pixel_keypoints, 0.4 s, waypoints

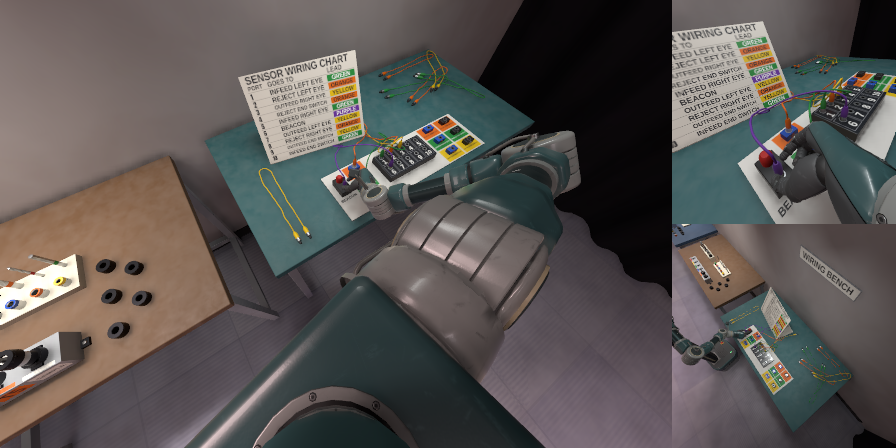R 40 -144 797, -60 3 80, 47 -80 38, 12, tips 15 28 125, 15 66 126, 6 43 74, -10 40 66, -22 39 60. Base. Head -44 64. Camera 719, 0 -44 -90

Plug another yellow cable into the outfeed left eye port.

R547420428516447421519432433t500500500i500499500m500500500r500500499l500500500 B500500500 E500500
